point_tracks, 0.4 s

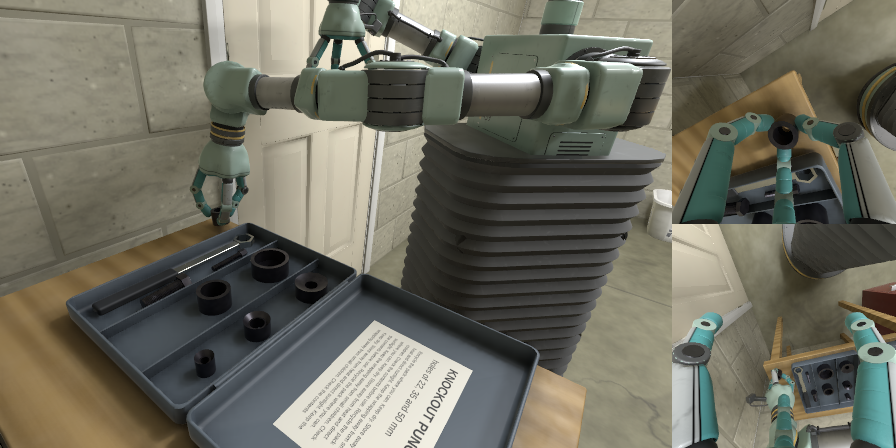R 5 -283 759, -5 89 45, 14 45 -88, 142, tips 0 -82 147, 71 41 147, -71 41 147. L -231 -22 729, -23 86 45, 56 -26 78, 28, tips 0 22 146, 19 -10 146, -19 -11 146. Camera 1116, 5 -89 -45
0: (341.1, 20.4, 0.705)
1: (332.4, 82.1, 0.830)
2: (343.9, 91.8, 0.687)
3: (0.000, -0.082, 0.147)
4: (0.071, 0.041, 0.147)
5: (-0.071, 0.041, 0.147)
10: (224.4, 155.0, 0.675)
11: (228.3, 209.3, 0.748)
12: (208.8, 215.0, 0.710)
13: (0.000, 0.022, 0.146)
14: (0.019, -0.010, 0.146)
15: (-0.019, -0.011, 0.146)

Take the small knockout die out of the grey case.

0: (341.1, 20.5, 0.705)
1: (332.4, 82.1, 0.830)
2: (343.9, 91.9, 0.687)
10: (225.0, 155.7, 0.673)
11: (225.7, 210.7, 0.741)
12: (212.2, 214.7, 0.715)
13: (0.000, 0.011, 0.141)
14: (0.007, -0.002, 0.140)
15: (-0.007, -0.003, 0.140)
